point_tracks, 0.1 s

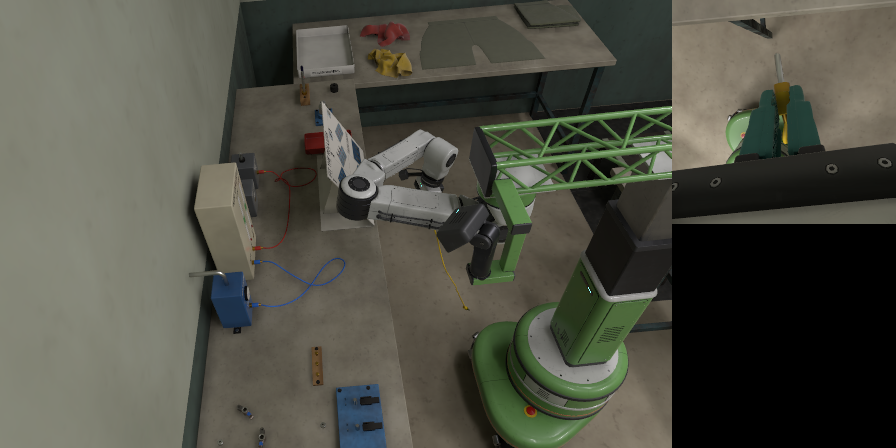R 259 -38 1644, -20 73 65, -18 -68 71, 13. Base. Camera 2252, -6 -67 -74
0: (429.0, 181.4, 1.567)
1: (418.3, 214.5, 1.633)
2: (415.3, 207.6, 1.656)
base: (0.000, 0.000, 0.000)

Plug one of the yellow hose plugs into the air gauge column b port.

0: (432.0, 168.8, 1.540)
1: (418.6, 200.3, 1.614)
2: (417.8, 196.0, 1.629)
